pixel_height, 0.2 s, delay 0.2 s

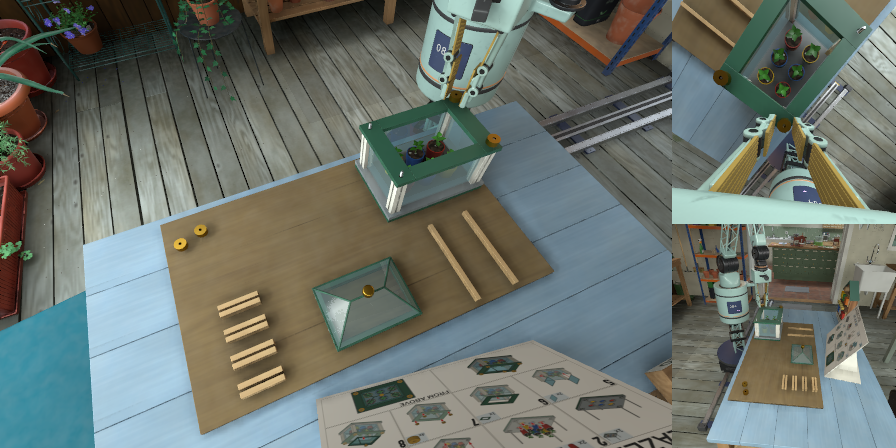R 262 500 628, 0 100 0, -80 0 60, 34. Base. Camera 680, -1 86 50, 100 1 0

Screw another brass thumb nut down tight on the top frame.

R457089180500575500485 B500500500
